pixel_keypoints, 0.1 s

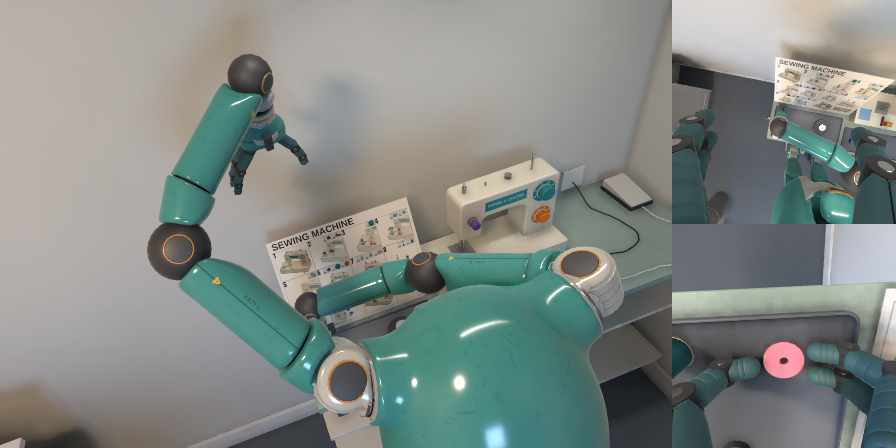R -27 368 1319, 16 71 68, -31 -62 72, 39, tips 0 -29 130, 12 27 130, -12 27 130. L -135 -107 971, 2 57 82, 89 -38 24, 126, tips 0 75 145, 12 -74 147, -12 -74 147. Base. Camera 1136, -17 -74 -65

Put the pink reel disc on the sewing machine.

R481661500491708503486686497t500505500i500495500m500495500
